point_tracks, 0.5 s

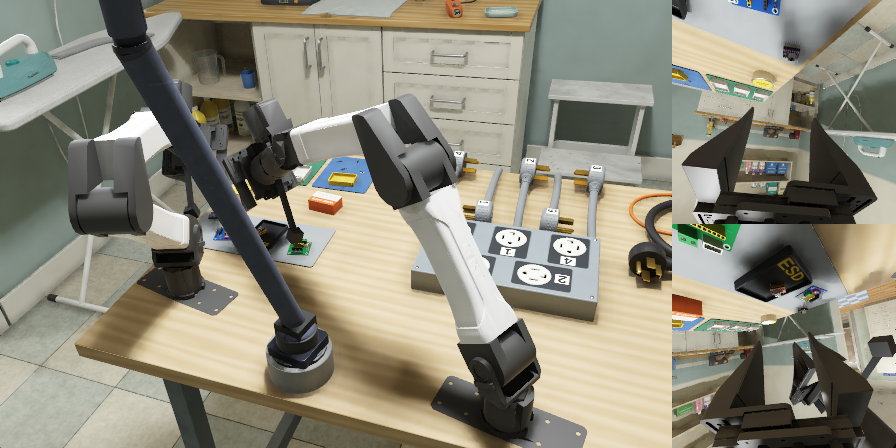R -146 -43 1178, -44 18 88, -78 41 -47, 61. L -270 -91 1254, 11 14 98, -99 -1 11, 75. Camera 697, -7 -83 -55
0: (281.7, 186.5, 1.072)
1: (276.4, 192.6, 1.196)
2: (241.4, 209.1, 1.159)
10: (183.4, 165.4, 1.136)
11: (181.7, 178.7, 1.259)
12: (226.4, 178.9, 1.249)

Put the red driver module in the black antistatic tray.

0: (283.2, 181.4, 1.059)
1: (281.4, 188.1, 1.188)
2: (240.0, 207.7, 1.143)
10: (183.4, 165.4, 1.136)
11: (181.7, 178.7, 1.260)
12: (226.4, 179.0, 1.249)
